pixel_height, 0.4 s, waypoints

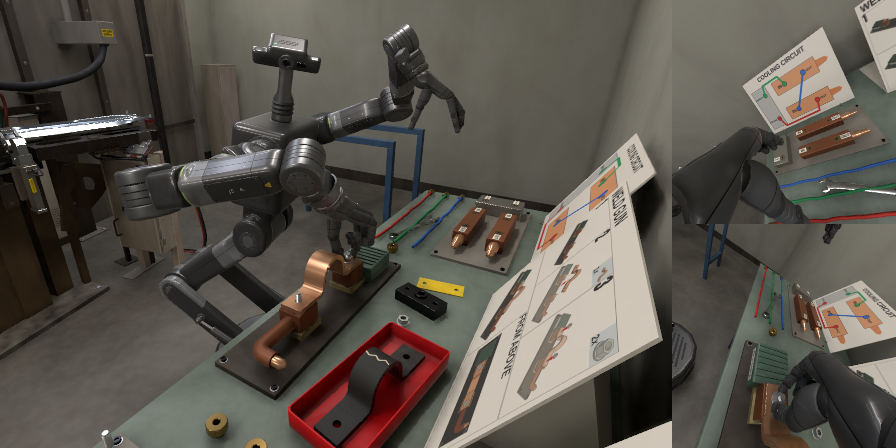R 26 358 670, 0 100 0, 81 0 58, 5, tips 15 32 124, 15 60 126, 6 44 74, -10 40 66, -21 39 59. L 258 170 1020, 0 100 0, -96 0 28, 96, tips 15 12 123, 21 -106 124, 4 -106 125, -13 -107 122, -28 -104 102. Base. Camera 437, 0 40 92, 100 -1 0

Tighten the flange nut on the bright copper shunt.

R347253079500528500495t501513496i502487495m500500495r500500495l501500496 L434126267500500500500 B500500500
